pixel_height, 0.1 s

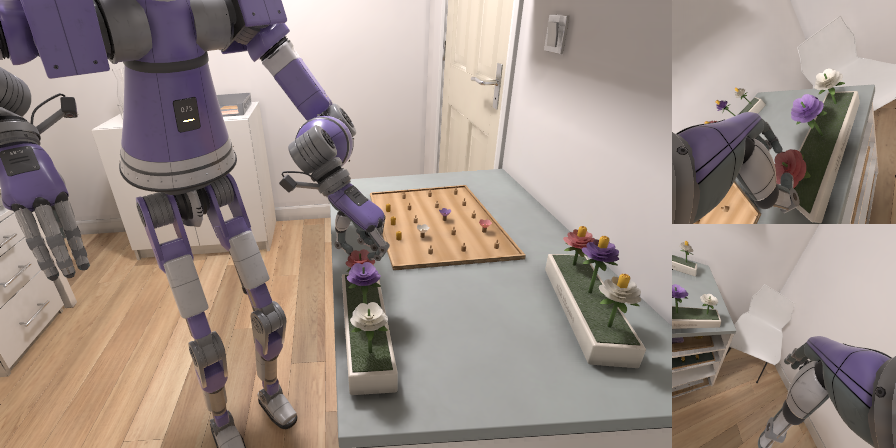R -377 269 485, 0 100 0, 61 0 -79, 96, tips 15 -12 123, 21 106 124, 4 106 125, -13 107 122. L 21 434 674, 0 100 -1, -83 1 56, 20, tips 17 -22 107, 17 -70 108, 6 -43 67, -10 -41 60. Base. Camera 542, -3 47 88, 100 6 0

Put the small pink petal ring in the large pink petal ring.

R068245273 L360256108500500500497t500498499i500502500m500499499r500500499 B500500500
